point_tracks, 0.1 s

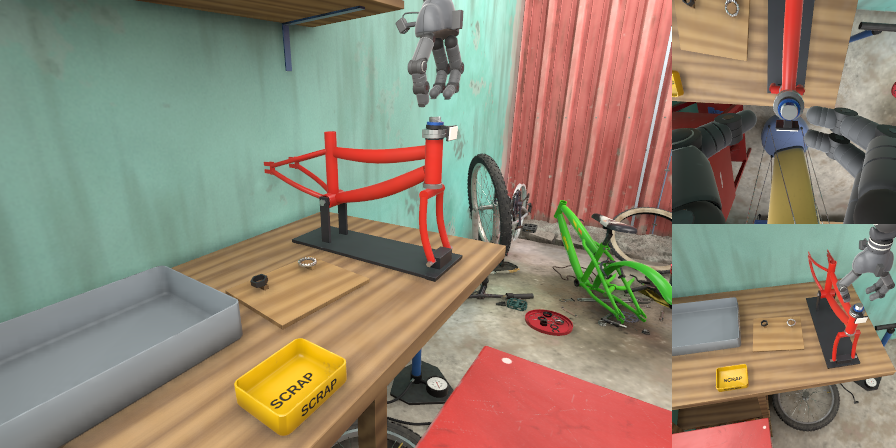R 200 -260 783, 3 95 32, 63 -27 73, 56, tips 0 -44 171, 15 33 160, -15 35 162. Base. Camera 1169, -4 -95 -32
0: (435.4, 31.9, 0.745)
1: (423.8, 97.0, 0.756)
2: (440.4, 96.1, 0.811)
3: (0.000, -0.044, 0.171)
4: (0.015, 0.033, 0.160)
5: (-0.015, 0.035, 0.162)
base: (0.000, 0.000, 0.000)

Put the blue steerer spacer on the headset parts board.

0: (436.5, 39.6, 0.753)
1: (426.9, 104.0, 0.768)
2: (440.9, 102.4, 0.815)
3: (0.000, -0.033, 0.161)
4: (0.015, 0.031, 0.160)
5: (-0.015, 0.034, 0.161)
base: (0.000, 0.000, -0.001)
